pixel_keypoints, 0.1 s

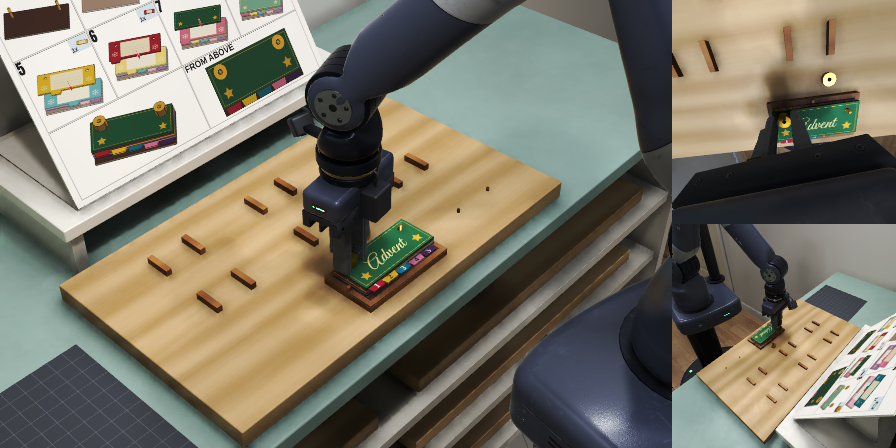R 16 35 1171, 2 76 65, 57 -54 62, 21. Camera 843, -2 -77 -64

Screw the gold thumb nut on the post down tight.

R512418500505556502521532498
